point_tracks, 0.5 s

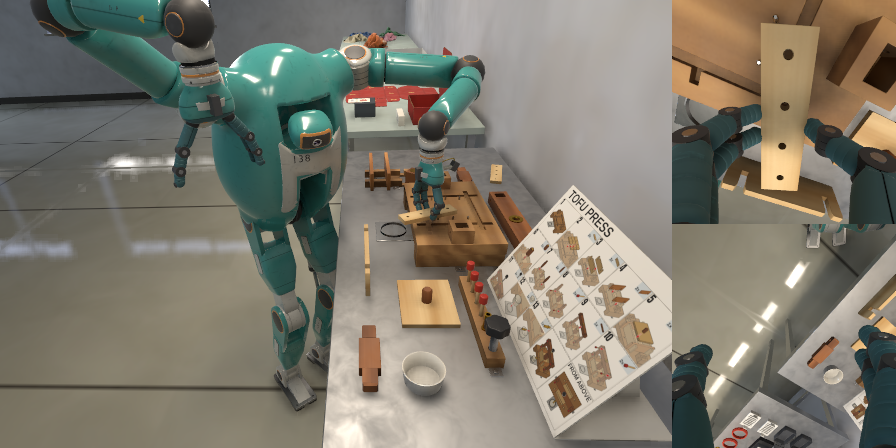R -208 -102 746, 5 86 51, 80 -34 50, 126, tips 0 -75 146, 12 74 147, -12 74 147. L 248 -35 1121, 6 86 51, 32 46 -82, 34, tips 0 26 145, 12 -26 147, -12 -26 146. Base. Camera 1418, -5 -86 -51
0: (204.8, 98.1, 0.685)
1: (178.9, 177.6, 0.710)
2: (255.3, 155.1, 0.782)
3: (0.000, -0.075, 0.146)
4: (0.012, 0.074, 0.147)
5: (-0.012, 0.074, 0.147)
10: (429.8, 168.7, 1.060)
11: (432.4, 214.5, 1.098)
12: (422.2, 205.7, 1.143)
13: (0.000, 0.026, 0.145)
14: (0.012, -0.026, 0.147)
15: (-0.012, -0.026, 0.146)
base: (0.000, 0.000, 0.000)

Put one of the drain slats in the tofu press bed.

0: (205.1, 97.9, 0.685)
1: (179.1, 177.5, 0.710)
2: (255.6, 155.0, 0.782)
10: (435.6, 164.8, 1.070)
11: (436.9, 209.0, 1.115)
12: (428.6, 202.9, 1.147)
13: (0.000, 0.009, 0.140)
14: (0.012, -0.011, 0.142)
15: (-0.012, -0.013, 0.143)
